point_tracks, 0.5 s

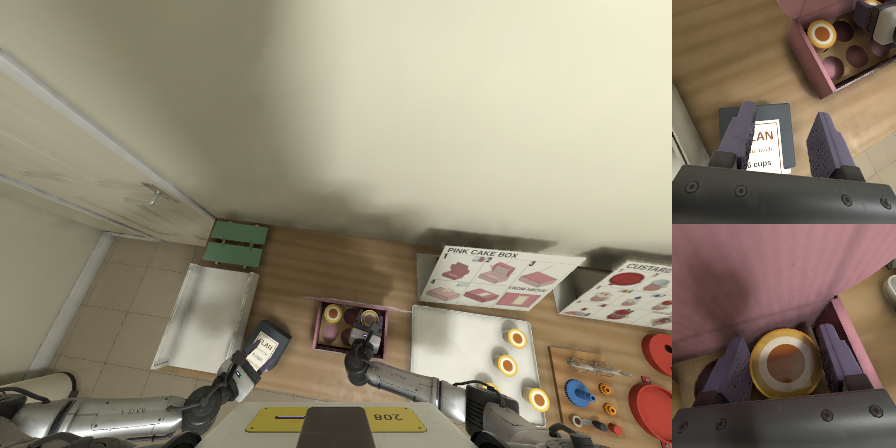R 122 339 803, 34 -50 80, 94 24 -24, 62. L -212 371 639, 48 -23 84, 73 64 -25, 50. Base. Head 0 69. Camera 932, 0 -36 -93
0: (361.0, 349.2, 0.707)
1: (358.1, 313.6, 0.813)
2: (380.4, 321.4, 0.793)
10: (222.3, 389.1, 0.537)
11: (268.6, 362.9, 0.630)
12: (252.8, 343.8, 0.647)
base: (0.000, 0.000, 0.000)
head: (0.000, 1.200)

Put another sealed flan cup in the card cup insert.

0: (360.8, 349.1, 0.710)
1: (356.0, 312.9, 0.817)
2: (382.3, 322.1, 0.794)
10: (222.2, 389.2, 0.537)
11: (268.6, 363.0, 0.630)
12: (252.7, 343.9, 0.647)
